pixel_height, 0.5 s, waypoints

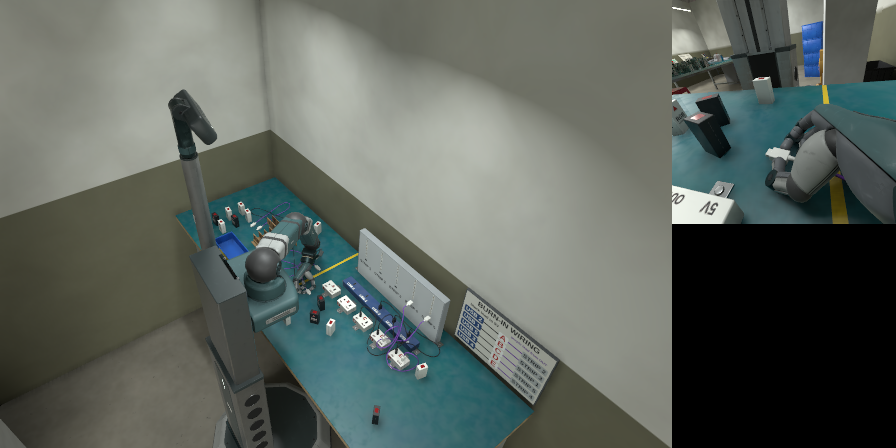R -107 1619 1425, 39 65 -66, -86 -1 -51, 6, tips 19 30 107, 19 57 108, 6 45 64. Base. Camera 1617, 1 65 76, 100 -1 0

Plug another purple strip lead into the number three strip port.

R307293000500500499506t499495500i500504500m500499501 B500500500
